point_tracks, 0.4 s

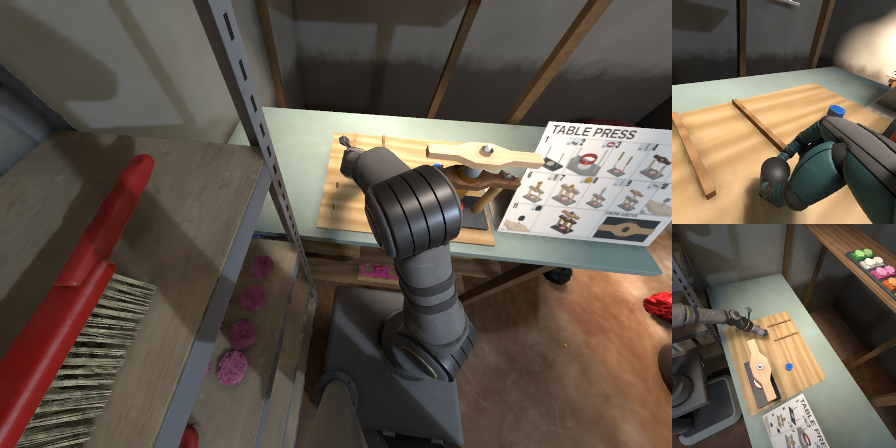R 107 -191 739, -19 -2 98, 94 -28 17, 15, tips 13 19 104, 13 56 105, 6 37 56. Base. Camera 1393, 0 -51 -86
0: (381.7, 155.0, 0.621)
1: (362.6, 166.2, 0.736)
2: (372.3, 163.7, 0.742)
3: (0.013, 0.019, 0.104)
4: (0.013, 0.056, 0.105)
5: (0.006, 0.037, 0.056)
base: (0.000, 0.000, 0.000)

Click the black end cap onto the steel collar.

0: (407.4, 126.8, 0.519)
1: (382.7, 144.5, 0.635)
2: (389.2, 142.8, 0.639)
3: (0.013, 0.026, 0.103)
4: (0.013, 0.050, 0.104)
5: (0.006, 0.037, 0.054)
